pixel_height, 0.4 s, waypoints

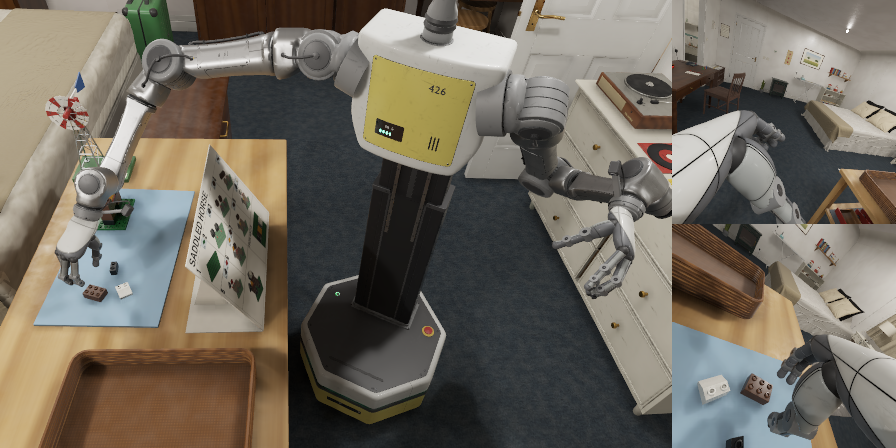R -563 990 746, -8 100 -4, -37 -6 -93, 48, tips 13 19 134, 26 83 136, 7 83 135, -11 43 71. L 523 707 600, -78 59 -20, -20 6 98, 104, tips 9 10 133, 25 -112 135, 6 -113 135, -11 -113 131. Camera 1066, 5 72 69, 100 -7 0

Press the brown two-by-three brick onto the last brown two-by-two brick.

R087283056505487491499t500500500i500499500r500500500 L573263359t500500500
